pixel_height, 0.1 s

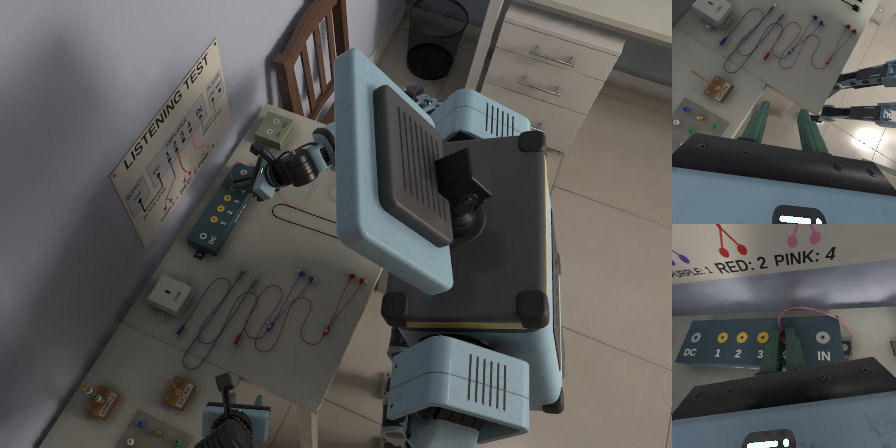R -217 1344 911, -78 60 17, 21 -1 98, 7. L -141 1203 322, 4 81 58, 100 0 -7, 40. Base. Camera 1400, 2 86 51, 100 -2 0

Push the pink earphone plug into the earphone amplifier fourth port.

R237183056500500500515 L245400196 B500500500
